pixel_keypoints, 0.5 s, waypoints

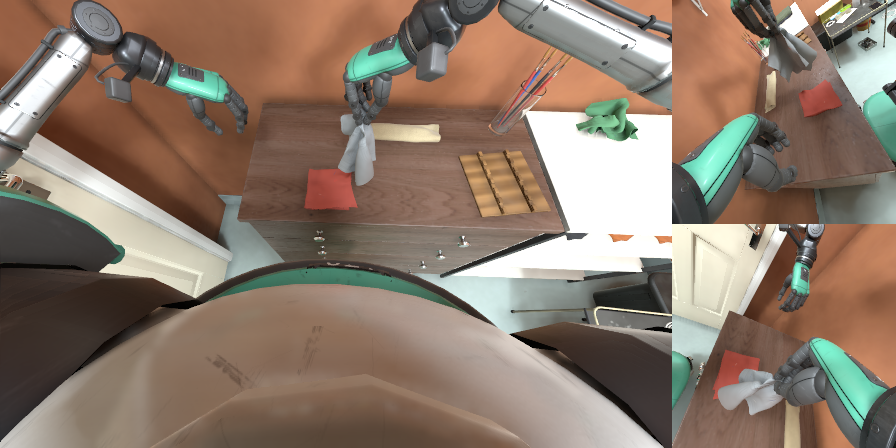R 50 -203 424, 0 37 93, -93 -35 14, 0, tips 15 37 124, 21 50 125, 4 48 125, -12 47 122, -27 49 109. L -245 -219 511, 0 39 92, -97 23 -9, 31, tips 15 -24 124, 21 -69 126, 4 -70 126, -12 -70 121, -28 -72 109. Base. Head 6 66. Camera 720, 0 -38 -92

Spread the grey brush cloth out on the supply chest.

R540235499534341500524337499t501510497i499493498m501499499r500501500l500501500 L366276493382358494408351496t500500500i500500500m500500500r500500500l500500500 B500397500
